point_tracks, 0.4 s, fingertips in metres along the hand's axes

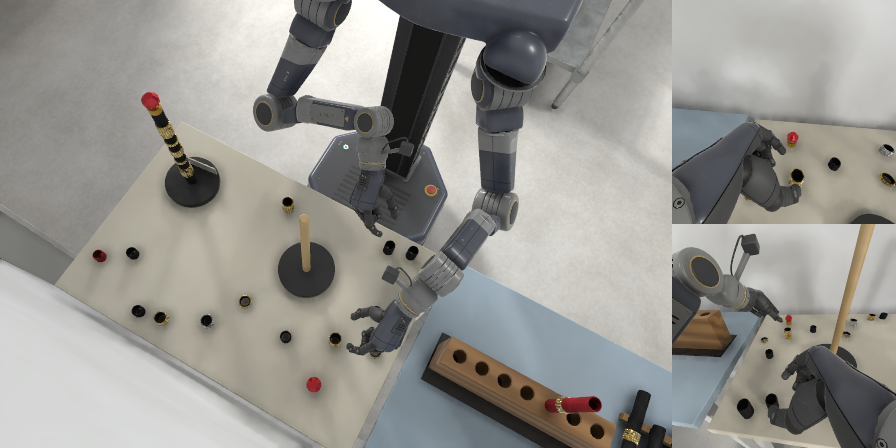R 116 -2 1169, 46 66 59, -63 72 -30, 27, tips 15 18 124, 15 76 125, 6 44 74, -10 40 66, -22 39 60. L 38 232 1076, -67 17 73, 16 -92 36, 31, tips 15 -15 124, 15 -78 125, 6 -44 74, -10 -40 66, -22 -39 60. Base. Camera 1202, 4 -36 -93
0: (362.7, 186.0, 1.098)
1: (390.9, 215.0, 1.176)
2: (378.9, 229.3, 1.161)
3 thumb: (0.015, 0.018, 0.124)
4 index: (0.015, 0.076, 0.125)
5 middle: (0.006, 0.044, 0.074)
6 ring: (-0.010, 0.040, 0.066)
7 little: (-0.022, 0.039, 0.060)
10: (394.8, 330.2, 0.989)
11: (354.5, 319.1, 1.085)
12: (351.1, 342.8, 1.067)
13 thumb: (0.015, -0.015, 0.124)
14 index: (0.015, -0.078, 0.125)
15 middle: (0.006, -0.044, 0.074)
16 ring: (-0.010, -0.040, 0.066)
17 little: (-0.022, -0.039, 0.060)
base: (0.000, 0.000, 0.000)

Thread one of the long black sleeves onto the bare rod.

0: (361.3, 192.7, 1.133)
1: (388.7, 220.6, 1.211)
2: (377.1, 234.4, 1.197)
4 index: (0.016, 0.076, 0.125)
5 middle: (0.006, 0.044, 0.075)
6 ring: (-0.010, 0.040, 0.067)
7 little: (-0.021, 0.039, 0.059)
10: (391.9, 333.0, 1.024)
11: (353.1, 322.1, 1.120)
12: (349.8, 345.0, 1.102)
13 thumb: (0.015, -0.016, 0.124)
16 ring: (-0.010, -0.040, 0.065)
17 little: (-0.021, -0.039, 0.059)
